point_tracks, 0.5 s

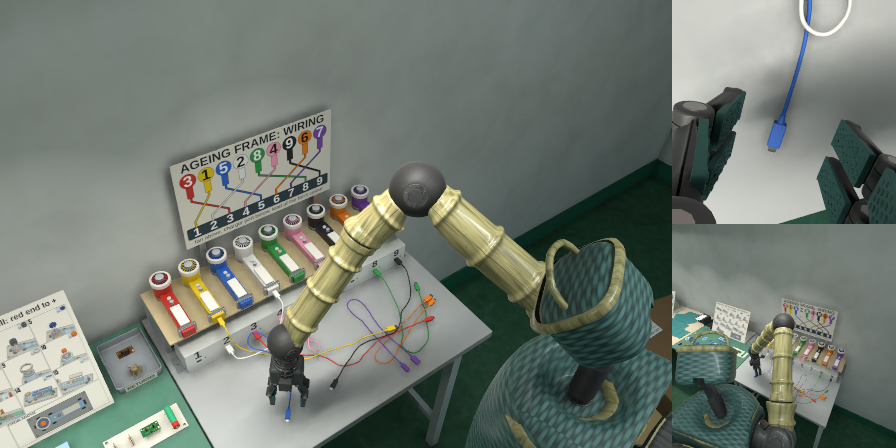R -124 444 1564, -3 73 69, 100 6 -2, 66. Camera 1464, 2 -73 -68
0: (286.0, 367.6, 1.482)
1: (271.0, 392.5, 1.565)
2: (303.8, 394.5, 1.564)

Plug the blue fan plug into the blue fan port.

0: (286.0, 373.1, 1.492)
1: (271.0, 397.2, 1.575)
2: (303.5, 399.7, 1.573)
